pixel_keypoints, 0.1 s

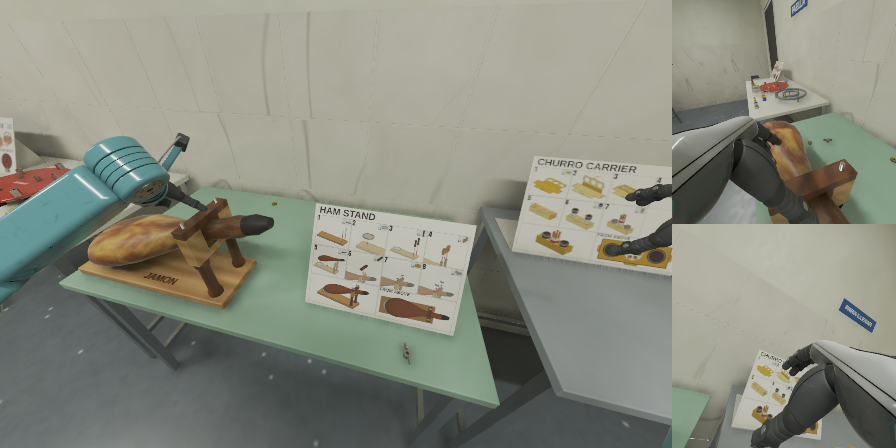R 487 -1 380, 4 23 97, 54 -82 17, 90, tips 15 -6 124, 21 99 125, 4 99 125. L -357 -46 523, 13 30 95, 97 15 -18, 71, tips 15 11 123, 15 -105 124, 6 -43 78. Base. Head 14 37. Camera 614, 0 -80 -60

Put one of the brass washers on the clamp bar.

Rt500500500i500500500m500500500 L292430500362473499326465501t500500500i500500500m501500495 B500500500 E499500
